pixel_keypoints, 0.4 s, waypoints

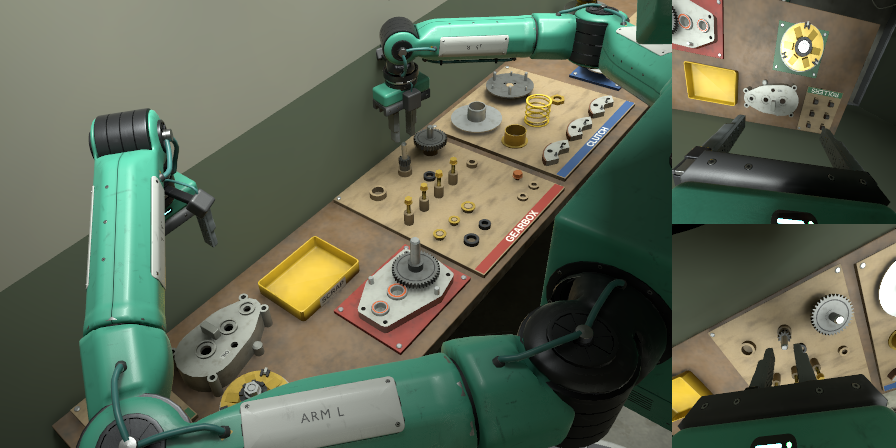R 141 -193 1342, 10 74 67, 84 -42 34, 28. L -224 54 896, 10 73 68, -66 56 -50, 110. Base. Camera 880, -10 -73 -67

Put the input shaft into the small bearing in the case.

R565313520 L317459500 B500500500
